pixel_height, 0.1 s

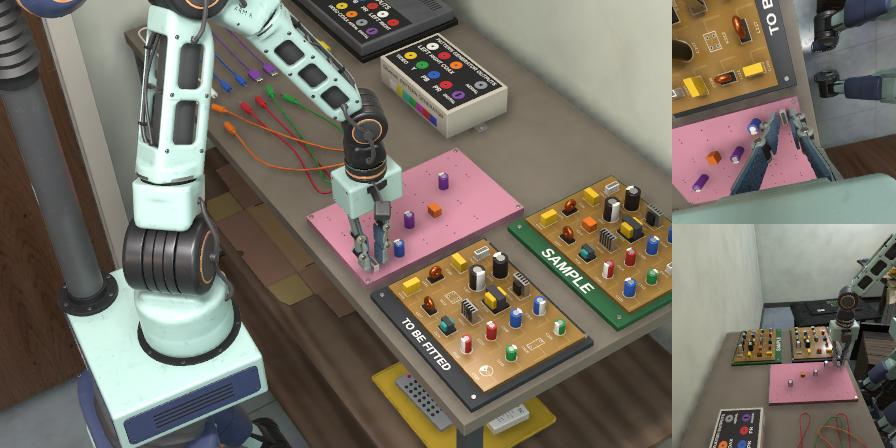R -37 1283 1295, 0 100 0, -86 0 -51, 19. Camera 1312, -5 68 73, 100 7 0

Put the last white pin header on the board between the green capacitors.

R372256024500500500500
